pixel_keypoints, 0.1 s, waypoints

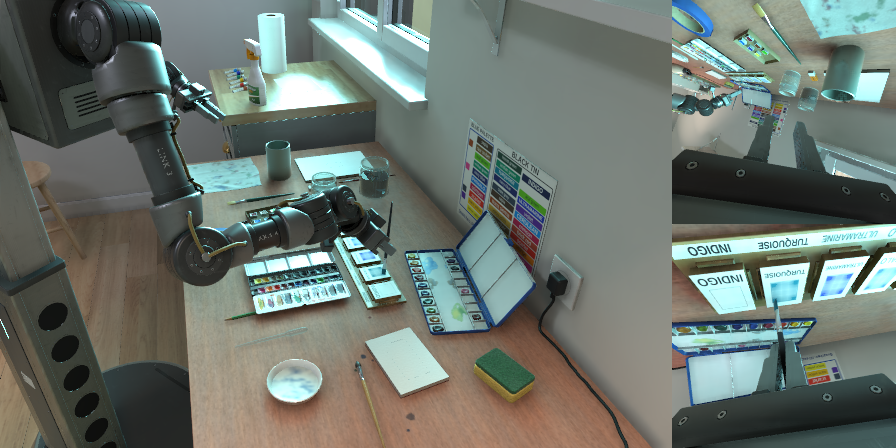R 121 56 1212, 60 45 66, -44 -50 74, 6. L -355 -320 1575, 79 61 -9, 41 -41 82, 26. Base. Camera 786, 0 -85 -53

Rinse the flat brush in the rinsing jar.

R522501501553539503549532499 L351306500386337500377343500 B500500500
